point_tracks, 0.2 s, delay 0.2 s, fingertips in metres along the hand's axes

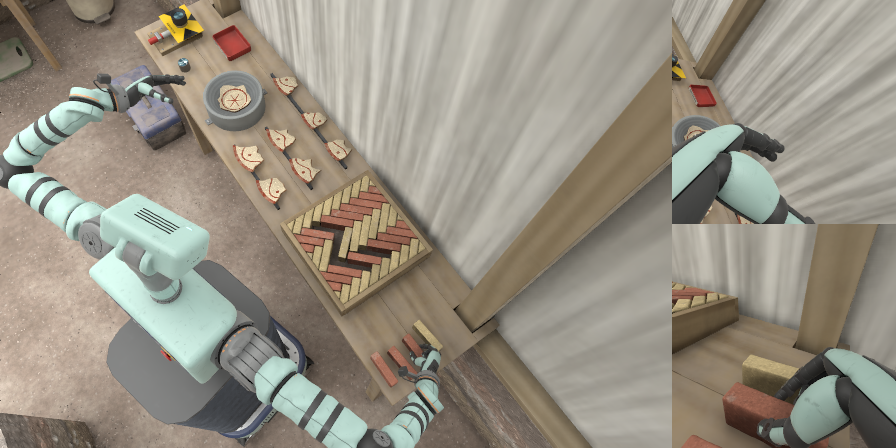R 234 360 1476, -35 -13 93, 81 -54 23, 12, tips 13 21 105, 13 54 106, 5 37 62. L -391 -326 1257, 99 14 5, -6 70 -72, 81, tips 13 10 103, 18 -89 104, 3 -89 105. Base. Camera 2343, 0 -40 -92
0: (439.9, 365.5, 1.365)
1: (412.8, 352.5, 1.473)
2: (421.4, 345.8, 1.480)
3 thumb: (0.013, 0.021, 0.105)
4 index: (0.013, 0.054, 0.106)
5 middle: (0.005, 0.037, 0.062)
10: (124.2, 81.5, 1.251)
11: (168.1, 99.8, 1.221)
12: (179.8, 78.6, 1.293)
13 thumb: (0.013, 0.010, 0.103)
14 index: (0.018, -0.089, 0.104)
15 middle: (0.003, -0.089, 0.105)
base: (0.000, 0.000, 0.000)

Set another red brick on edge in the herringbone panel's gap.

0: (440.1, 365.5, 1.363)
1: (414.5, 351.3, 1.472)
2: (419.9, 347.1, 1.476)
3 thumb: (0.013, 0.030, 0.103)
4 index: (0.014, 0.044, 0.103)
5 middle: (0.005, 0.037, 0.056)
10: (124.3, 81.6, 1.251)
11: (168.2, 99.8, 1.221)
12: (179.9, 78.7, 1.293)
